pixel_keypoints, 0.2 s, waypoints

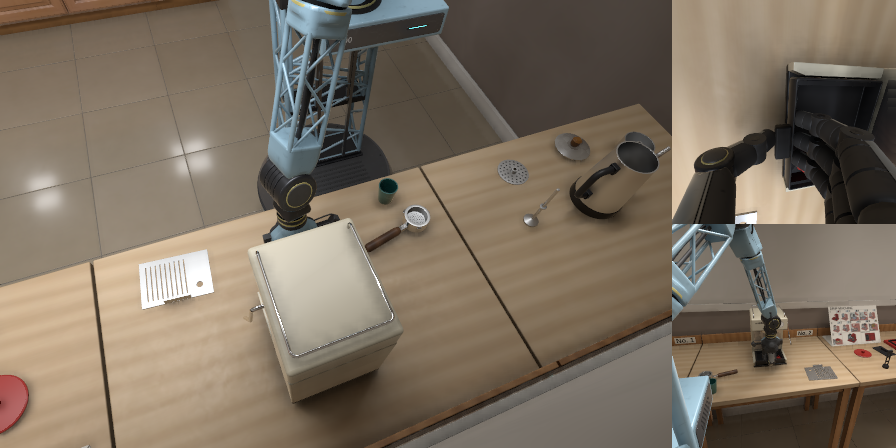R -87 113 982, 1 68 73, 36 68 -64, 19, tips 0 -22 175, 30 20 177, 0 20 178, -30 21 178. Base. Camera 958, 6 -51 -86

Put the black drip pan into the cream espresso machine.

R458524503461567498464580508t500508498i500496499m500496499r500495499 B500500500
